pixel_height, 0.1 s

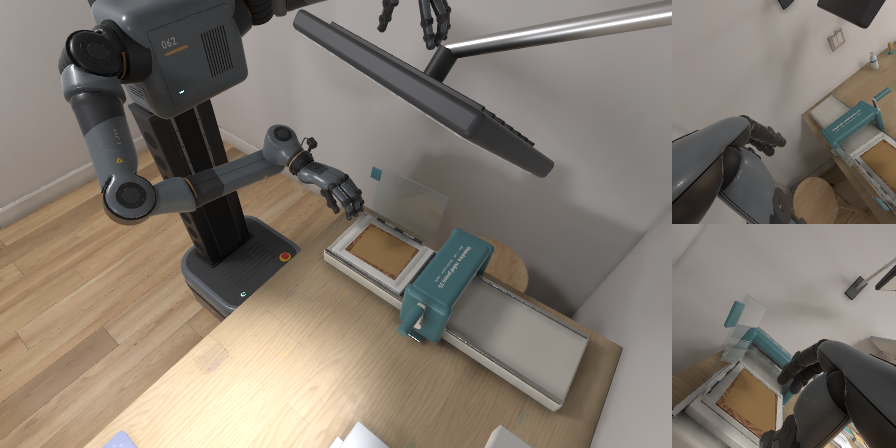R 12 656 643, 38 86 -35, 69 -51 -51, 55, tips 17 11 123, 27 82 125, 6 82 125, -16 83 121. L 135 306 778, 0 100 0, -77 0 63, 96, tips 17 13 122, 29 -106 123, 6 -107 125, -18 -107 121. Camera 790, -1 74 67, 100 2 0

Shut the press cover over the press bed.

R346202139484492499501t500500500i500500500m500500500r500500500 L407032484
